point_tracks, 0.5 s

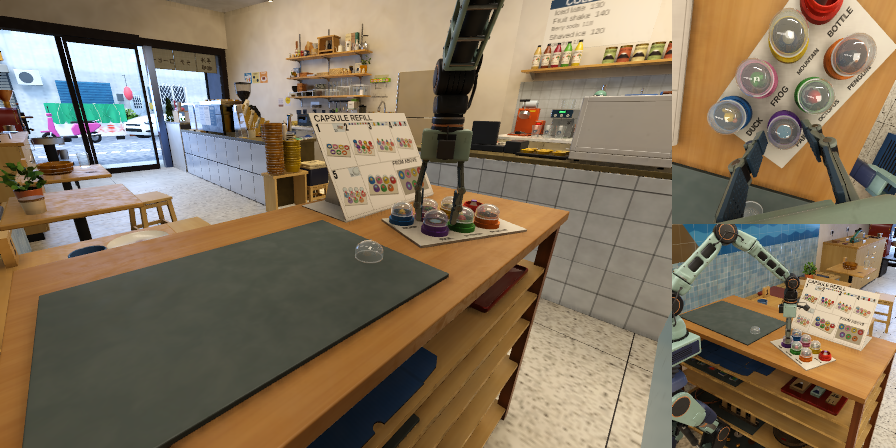R 229 -26 696, 0 93 35, 96 10 -25, 61. Base. Camera 272, 1 -94 -35
0: (442.0, 158.6, 0.653)
1: (417.0, 210.2, 0.706)
2: (454.4, 213.3, 0.685)
base: (0.000, 0.000, 0.000)

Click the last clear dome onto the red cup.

0: (441.3, 143.3, 0.636)
1: (414.5, 197.4, 0.688)
2: (455.1, 200.1, 0.668)
